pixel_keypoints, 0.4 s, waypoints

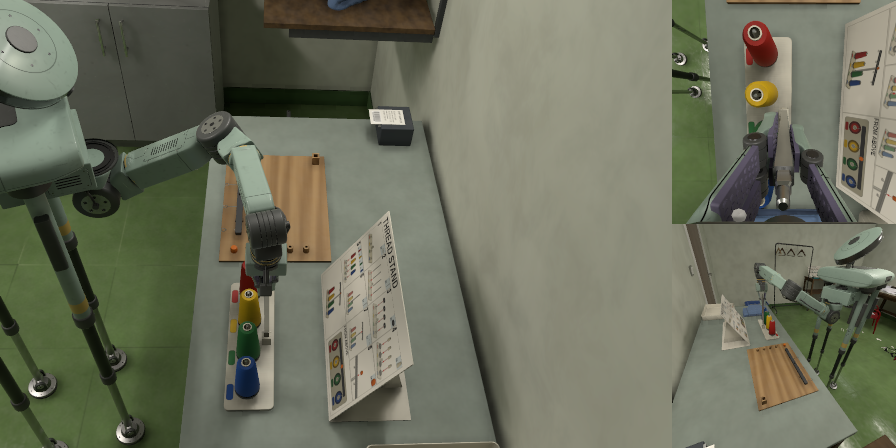R -154 133 1401, -9 50 86, 99 1 10, 11. Base. Camera 2187, 8 -66 -74

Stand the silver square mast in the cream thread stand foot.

R429556502424593502435593502 B500500500
